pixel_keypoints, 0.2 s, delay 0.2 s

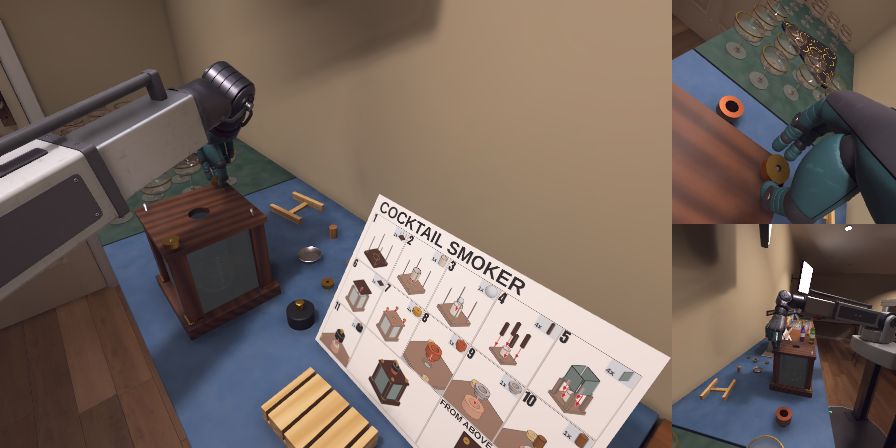R -250 -98 820, 3 83 56, -61 -43 67, 31, tips 15 25 122, 24 71 123, 6 71 123, -9 31 78, -18 32 70. Base. Camera 1457, -2 -83 -56

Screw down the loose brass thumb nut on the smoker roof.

R369347500385435503378424498t500499501i500496500m500493500r500500500l500500501 B500500500
